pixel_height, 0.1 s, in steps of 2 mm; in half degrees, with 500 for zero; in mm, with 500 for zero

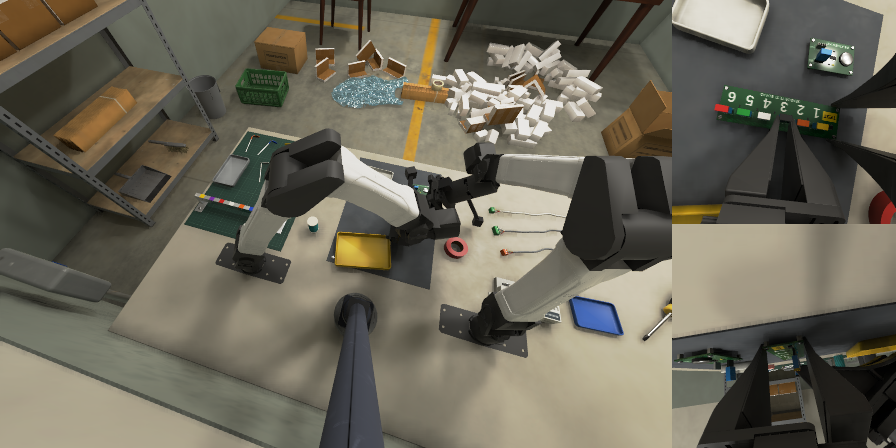R 267 612 386, -68 71 15, -21 0 -98, 39. L 198 589 385, 13 81 58, 98 -1 -21, 11. Camera 1448, 0 87 49, 100 0 0

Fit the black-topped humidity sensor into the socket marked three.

R424210418500500500490 L403207428500500500490
